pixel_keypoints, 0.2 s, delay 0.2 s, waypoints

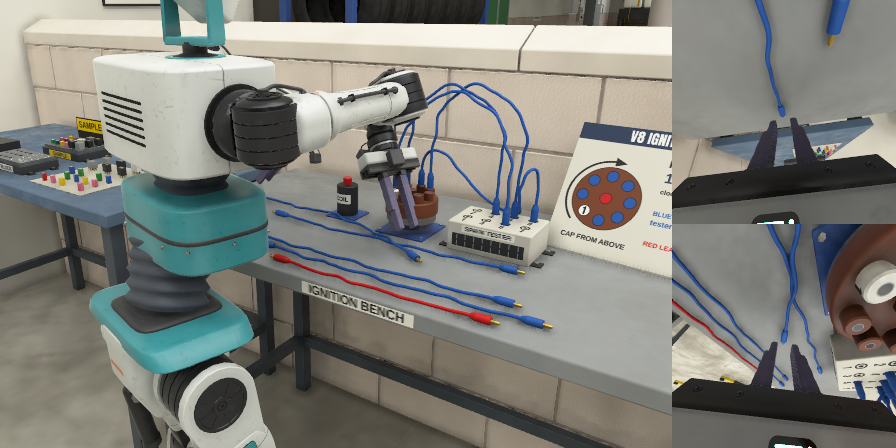R 153 -2 1302, 25 95 -19, 90 -16 41, 25. L -202 -133 1674, -56 54 63, -59 28 -76, 25. Base. Camera 521, -1 -94 -34

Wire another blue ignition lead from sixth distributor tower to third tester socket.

R554427500560505501577500501 L448393504422435504432429504 B500500500
